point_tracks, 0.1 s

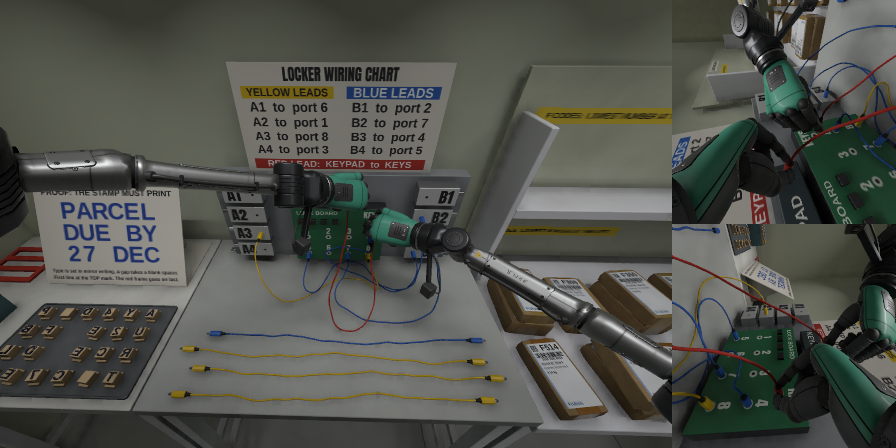R 93 19 671, -20 -4 98, -94 -27 -20, 2, tips 14 34 124, 16 57 126, 7 44 68, -10 41 61, -22 40 55. L 30 -50 619, 1 -3 100, -100 -1 1, 2, tips 14 -35 124, 16 -59 125, 7 -44 68, -10 -41 61, -22 -40 55. Base. Head 0 36. Camera 609, 0 -78 -63
0: (390.4, 234.4, 0.554)
1: (375.3, 231.6, 0.674)
2: (367.4, 229.3, 0.669)
3: (0.014, 0.034, 0.124)
4: (0.016, 0.057, 0.126)
5: (0.007, 0.044, 0.068)
6: (-0.010, 0.041, 0.061)
7: (-0.022, 0.040, 0.055)
10: (350.1, 198.3, 0.499)
11: (343.3, 201.6, 0.619)
12: (352.4, 201.8, 0.619)
13: (0.014, -0.035, 0.124)
14: (0.016, -0.059, 0.125)
15: (0.007, -0.044, 0.068)
16: (-0.010, -0.041, 0.061)
17: (-0.022, -0.040, 0.055)
base: (0.000, 0.000, 0.000)
head: (0.000, 0.627)

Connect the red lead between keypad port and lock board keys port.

0: (390.6, 229.9, 0.557)
1: (375.2, 229.6, 0.677)
2: (368.0, 227.5, 0.673)
3: (0.014, 0.039, 0.123)
4: (0.017, 0.053, 0.125)
10: (350.9, 195.0, 0.503)
11: (343.3, 201.1, 0.623)
12: (351.8, 201.1, 0.623)
13: (0.015, -0.039, 0.123)
14: (0.017, -0.055, 0.124)
15: (0.007, -0.044, 0.069)
16: (-0.010, -0.040, 0.061)
17: (-0.021, -0.040, 0.055)
head: (0.002, 0.627)
